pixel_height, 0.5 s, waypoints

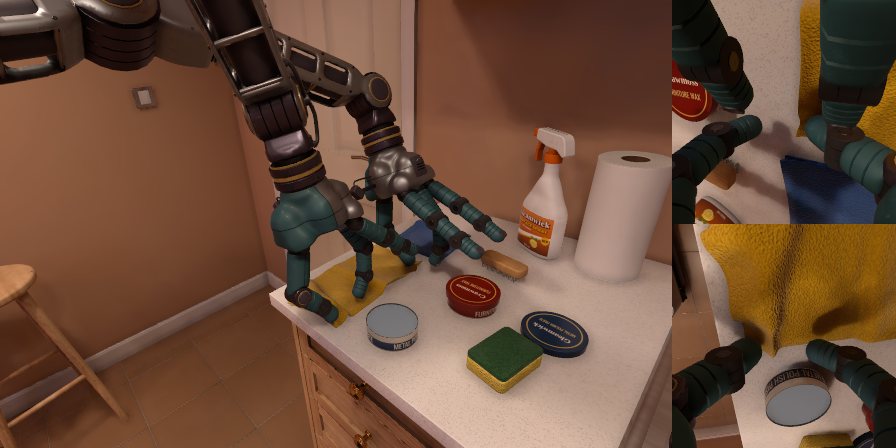R -21 411 539, 21 98 -1, 74 -15 66, 44, tips 0 -38 232, 37 164 207, 0 35 234, -37 163 208. L 146 410 667, 26 91 -31, -60 41 69, 43, tips 0 37 229, 37 -161 210, 0 -35 235, -37 -164 207. Camera 451, -4 43 90, 100 9 0

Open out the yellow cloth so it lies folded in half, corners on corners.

R337269096500500500501t500500500i500500500m500500500r500502498 L415232091502500496508t500506504i500496497m500500500r500500500
